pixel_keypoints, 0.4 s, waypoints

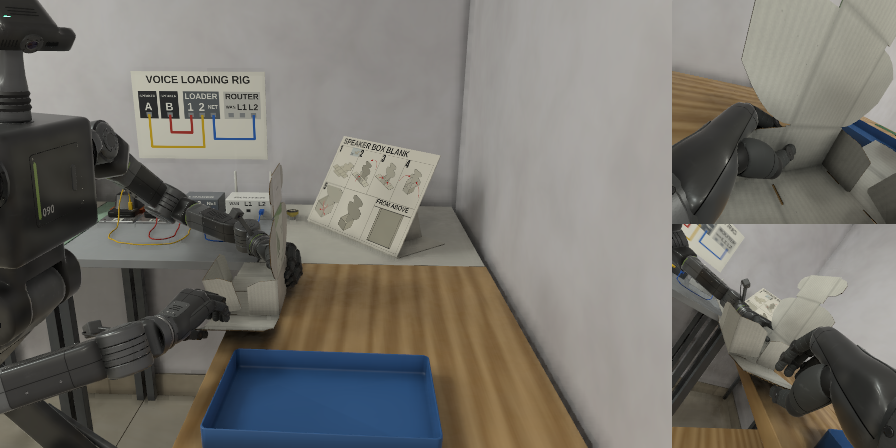R -241 185 1051, 29 47 84, 30 -87 39, 20, tips 15 29 124, 21 63 125, 4 63 125, -13 64 121, -27 62 110. L -124 122 1291, 5 67 -74, -94 28 19, 0, tips 22 -50 120, 22 -61 126, 5 -56 126, -13 -53 122, -27 -54 109. Base. Camera 555, 0 -95 -31

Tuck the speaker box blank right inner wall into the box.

R350548516372604517381561523t500487500i500509500m500509500r500509500l499511500 L445529500440585501448582501t492485492i498518493m500513494r500499500l500500500 B500500499
